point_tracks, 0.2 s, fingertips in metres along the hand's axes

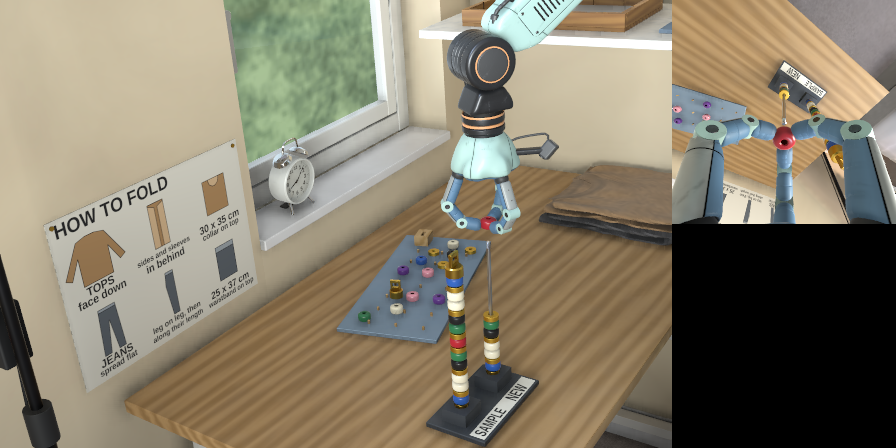R 223 6 1279, 11 91 40, -54 39 -74, 19, tips 0 -18 132, 16 8 132, -14 9 132. Base. Camera 817, -10 -91 -40
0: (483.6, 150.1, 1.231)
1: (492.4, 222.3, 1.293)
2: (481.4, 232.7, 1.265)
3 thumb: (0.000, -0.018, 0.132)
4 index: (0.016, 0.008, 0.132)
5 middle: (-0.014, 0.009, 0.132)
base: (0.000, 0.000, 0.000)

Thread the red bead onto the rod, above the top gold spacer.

0: (483.7, 161.3, 1.238)
1: (490.2, 234.6, 1.295)
2: (483.5, 241.1, 1.277)
3 thumb: (0.000, -0.015, 0.131)
4 index: (0.011, 0.006, 0.130)
5 middle: (-0.010, 0.007, 0.129)
